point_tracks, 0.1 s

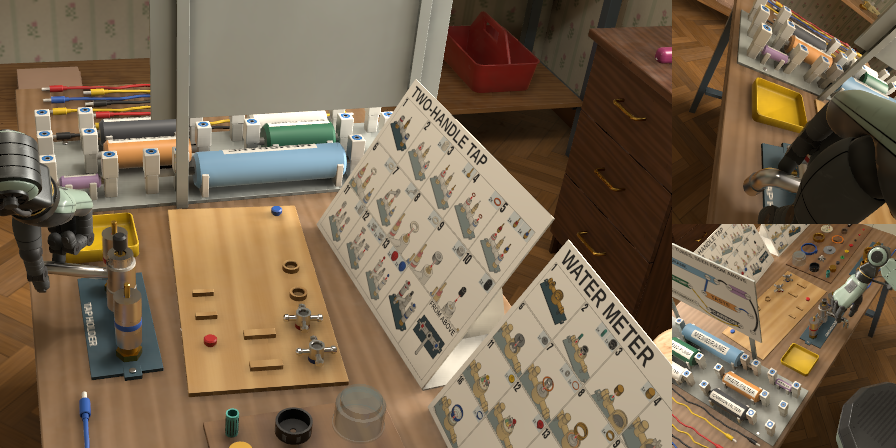R -389 59 1331, -9 83 55, 17 -53 83, 21, tips 19 29 149, 20 85 150, 8 52 90, -13 49 80. Base. Camera 929, 9 -83 -55
0: (42.6, 191.8, 1.265)
1: (43.0, 275.2, 1.314)
2: (55.4, 258.0, 1.348)
3: (0.019, 0.029, 0.149)
4: (0.020, 0.085, 0.150)
5: (0.008, 0.052, 0.090)
6: (-0.013, 0.049, 0.080)
base: (0.000, 0.000, 0.000)

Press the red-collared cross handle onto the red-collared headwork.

0: (43.3, 193.7, 1.262)
1: (43.6, 277.2, 1.311)
2: (55.8, 260.3, 1.344)
3: (0.020, 0.029, 0.149)
4: (0.019, 0.084, 0.150)
5: (0.007, 0.052, 0.090)
6: (-0.013, 0.049, 0.079)
